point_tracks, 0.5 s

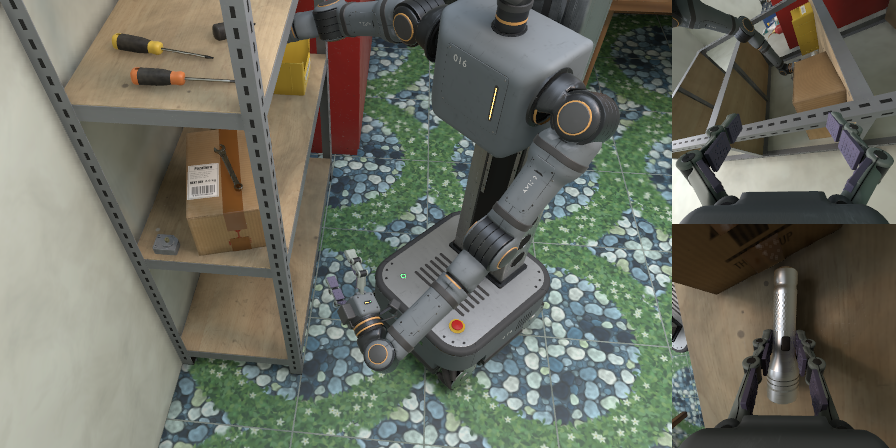R -290 -286 1736, 10 88 47, -95 -5 31, 28. L 6 90 1340, -39 -81 43, -35 57 74, 106. Camera 1812, -2 -63 -78
0: (228.0, 84.3, 1.680)
1: (243.2, 125.0, 1.728)
2: (228.2, 125.0, 1.743)
10: (359.6, 309.9, 1.288)
11: (328.2, 277.2, 1.386)
12: (348.2, 248.2, 1.293)

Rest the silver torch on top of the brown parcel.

0: (221.4, 59.0, 1.639)
1: (232.1, 102.5, 1.658)
2: (226.6, 103.5, 1.668)
10: (359.7, 310.0, 1.288)
11: (328.2, 277.3, 1.386)
12: (348.3, 248.3, 1.293)
